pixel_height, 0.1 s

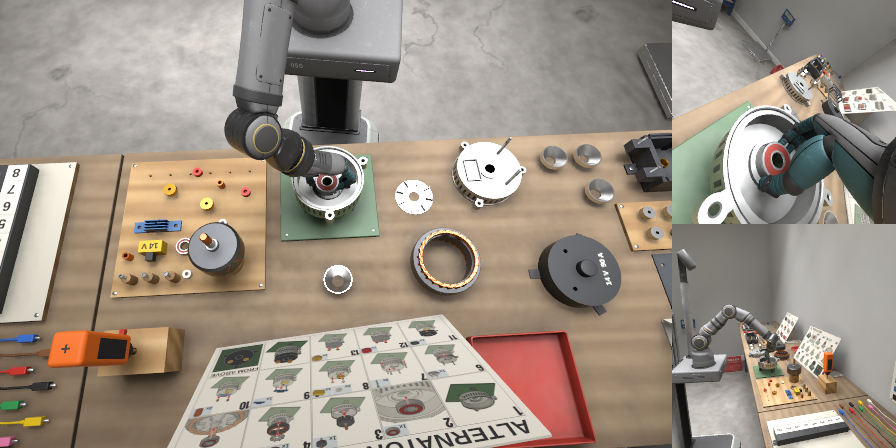R -6 611 313, 0 100 1, 100 0 6, 43, tips 13 7 104, 18 63 105, 3 62 105. Base. Camera 674, 1 94 35, 100 -1 0

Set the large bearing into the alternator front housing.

R329181063500500500502t500499500i500501500m500502500 B500500500
